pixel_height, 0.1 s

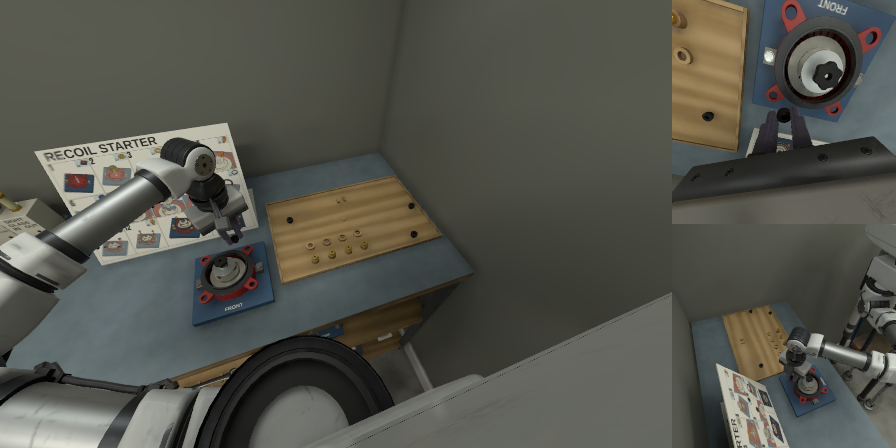R -254 468 356, 1 100 1, -70 1 -72, 18. Base. Camera 570, 0 76 65, 100 0 0

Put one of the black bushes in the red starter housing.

R210241108499487500490 B500500500
